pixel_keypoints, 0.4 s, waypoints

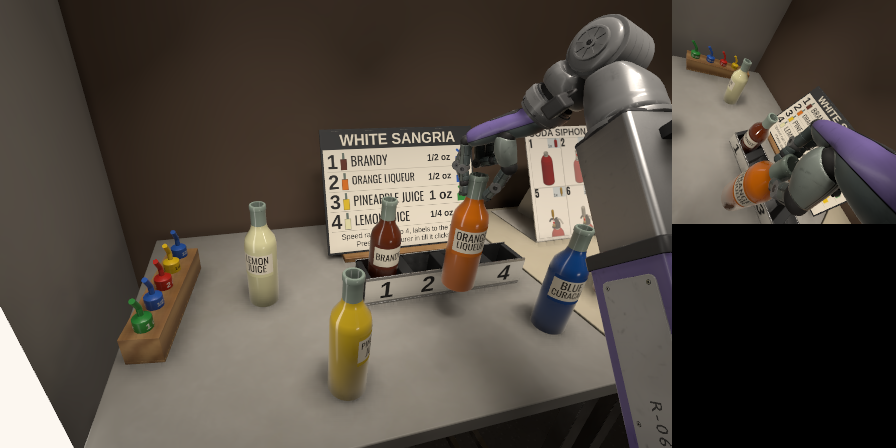R 224 -55 572, -3 89 46, -71 -34 62, 20, tips 15 30 122, 24 64 123, 7 65 123, -8 28 67, -17 30 58. Base. Camera 466, 3 -88 -46

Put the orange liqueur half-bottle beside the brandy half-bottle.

R620307595614417600600413575t503527488i497486496m499485494r500500497l500500499 B500500500
